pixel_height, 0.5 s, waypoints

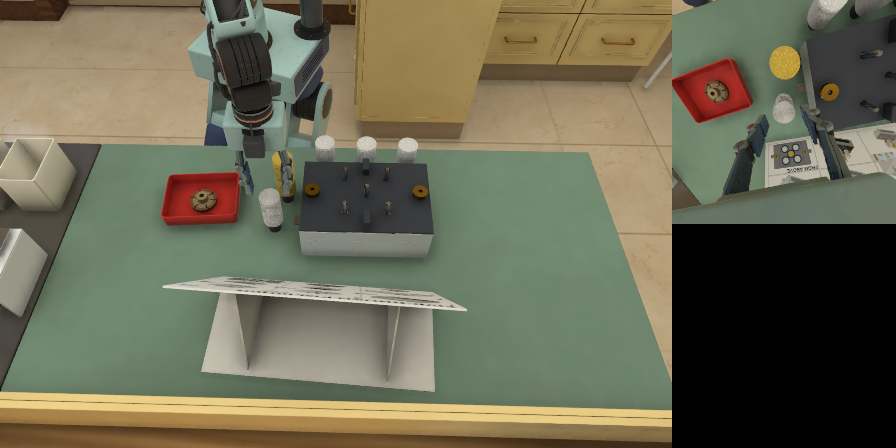R -136 710 568, -1 100 -1, 100 1 -1, 58. Camera 858, 0 83 56, 100 0 0

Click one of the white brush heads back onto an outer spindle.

R269199099500501500500
